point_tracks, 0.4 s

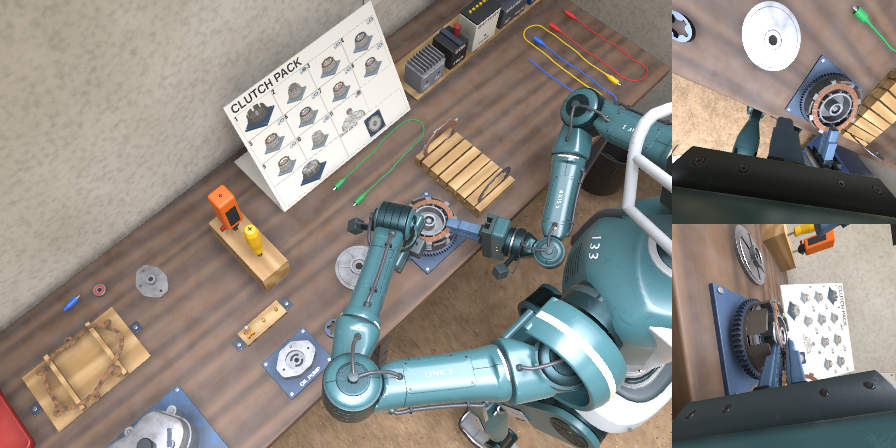R 254 4 1377, -88 -27 39, -22 -50 -84, 7. L 142 61 1277, 20 31 93, 46 -87 19, 0. Base. Camera 1328, -4 -43 -90
0: (506.0, 240.3, 1.330)
1: (452.0, 228.1, 1.388)
2: (451.2, 221.9, 1.366)
10: (398.9, 235.5, 1.166)
11: (407.3, 248.8, 1.279)
12: (403.0, 257.5, 1.276)
base: (0.000, 0.000, 0.000)

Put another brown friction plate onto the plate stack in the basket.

0: (519.3, 235.4, 1.295)
1: (464.8, 228.3, 1.367)
2: (462.3, 218.7, 1.339)
10: (398.9, 235.5, 1.166)
11: (407.4, 248.7, 1.279)
12: (403.0, 257.5, 1.275)
